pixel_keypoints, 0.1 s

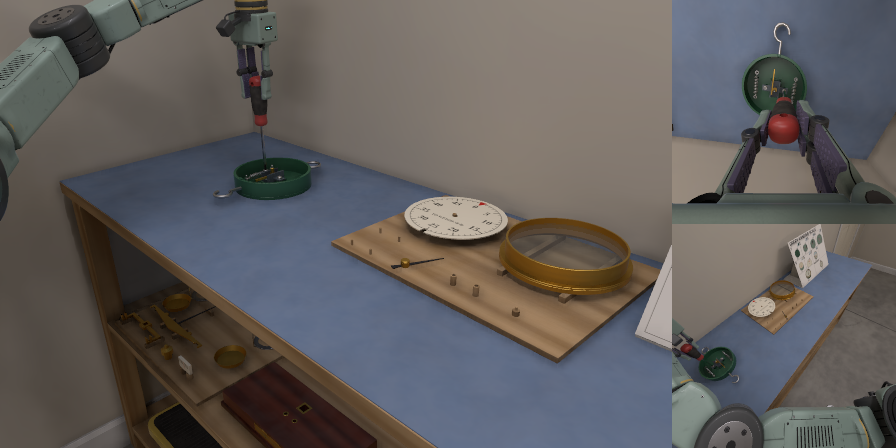R -159 -277 1159, 2 90 43, -78 -25 57, 31. Base. Camera 444, -3 -90 -42

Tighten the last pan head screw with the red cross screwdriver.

R417205500429299502414295497 B500500500
